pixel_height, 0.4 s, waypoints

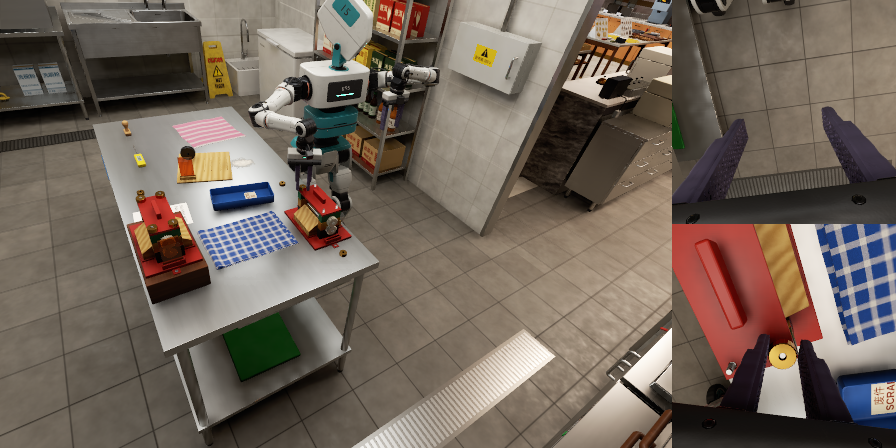R -51 848 1255, 0 100 0, -99 0 -10, 31. L 337 739 1686, 0 100 0, 84 0 54, 80. Base. Camera 1005, 6 63 77, 99 -10 0

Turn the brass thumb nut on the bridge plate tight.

R304186157499497500499 L389125266 B500500500
